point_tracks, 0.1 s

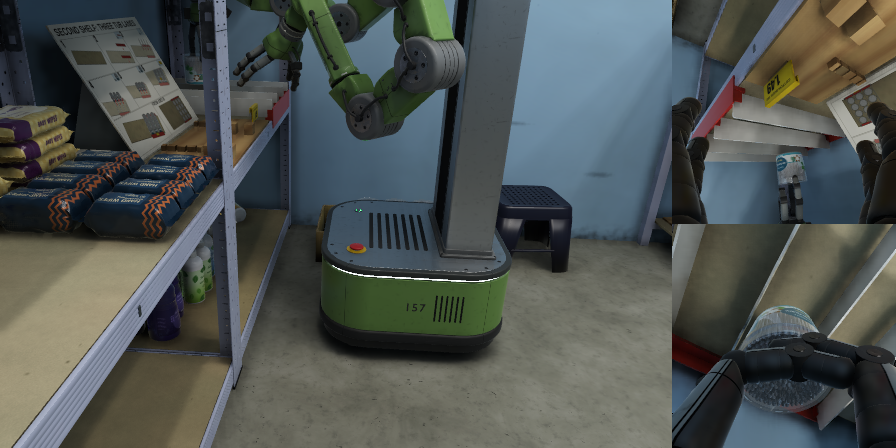R -402 -512 1664, -4 92 39, 48 36 -80, 0, tips 18 28 96, 18 -2 119, -18 49 147, -18 -49 147. L -175 -365 1380, -46 52 72, -82 6 -57, 126, tips 18 74 147, 18 -74 147, -18 -74 147, -18 74 147. Base. Camera 817, 3 -92 -39
0: (200.4, 12.2, 1.617)
1: (201.8, 54.1, 1.672)
2: (203.7, 54.8, 1.656)
3: (0.018, 0.028, 0.096)
4: (0.018, -0.002, 0.119)
5: (-0.018, 0.049, 0.147)
6: (-0.018, -0.049, 0.147)
10: (284.1, 41.8, 1.294)
11: (238.9, 75.5, 1.339)
12: (290.7, 80.6, 1.421)
13: (0.018, 0.074, 0.147)
14: (0.018, -0.074, 0.147)
15: (-0.018, -0.074, 0.147)
16: (-0.018, 0.074, 0.147)
base: (0.000, 0.000, 0.000)

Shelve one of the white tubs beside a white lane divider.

0: (199.2, 13.6, 1.619)
1: (201.1, 55.4, 1.673)
2: (202.9, 56.1, 1.657)
3: (0.018, 0.029, 0.103)
4: (0.018, -0.012, 0.110)
5: (-0.018, 0.032, 0.147)
6: (-0.018, -0.033, 0.147)
10: (282.6, 42.6, 1.295)
11: (237.7, 76.5, 1.340)
12: (289.6, 81.2, 1.422)
15: (-0.018, -0.073, 0.147)
base: (0.041, -0.001, 0.000)
